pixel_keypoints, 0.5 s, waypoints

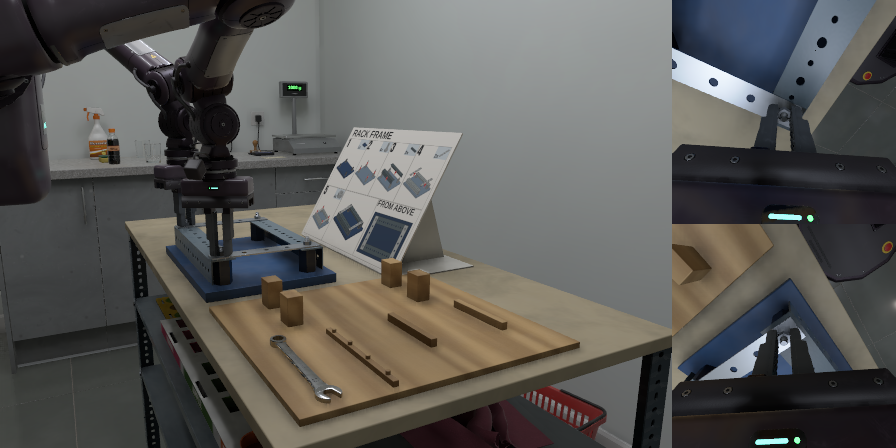R -196 41 934, 1 98 20, -100 -1 8, 13. L -322 -8 1179, 1 98 20, -67 16 -73, 13. Base. Camera 309, -1 -98 -20

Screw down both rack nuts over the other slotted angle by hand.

R381429501391536496379533506 L347410499344493505356492495 B500500500
